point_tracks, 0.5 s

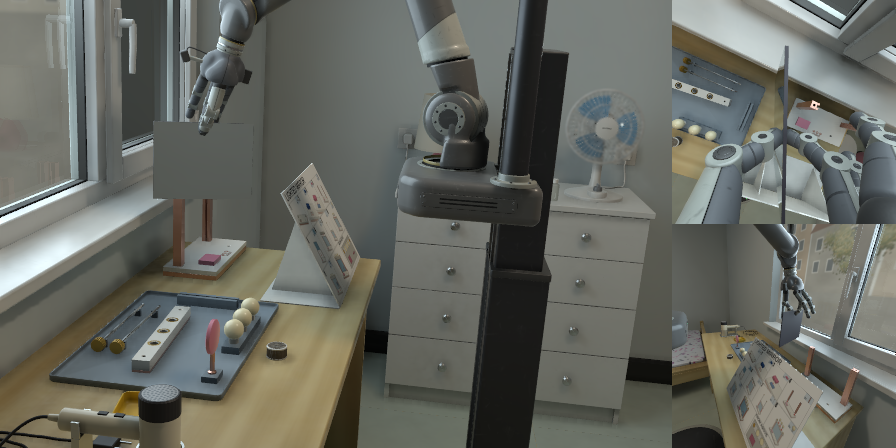R -304 -231 1853, -35 90 27, -20 -36 91, 0, tips 0 -12 175, 30 94 176, 0 9 178, -30 94 176. Base. Camera 653, 5 -97 -25
0: (220.0, 74.4, 1.820)
1: (204.1, 124.4, 1.844)
2: (203.7, 122.3, 1.862)
3: (0.000, -0.012, 0.175)
4: (0.030, 0.094, 0.176)
5: (0.000, 0.009, 0.178)
6: (-0.030, 0.094, 0.176)
base: (0.000, 0.000, 0.000)

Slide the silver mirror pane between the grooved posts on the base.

0: (215.0, 65.4, 1.929)
1: (202.1, 113.7, 1.937)
2: (197.4, 111.8, 1.950)
3: (0.000, 0.013, 0.161)
5: (0.000, -0.032, 0.151)
6: (-0.030, 0.095, 0.176)
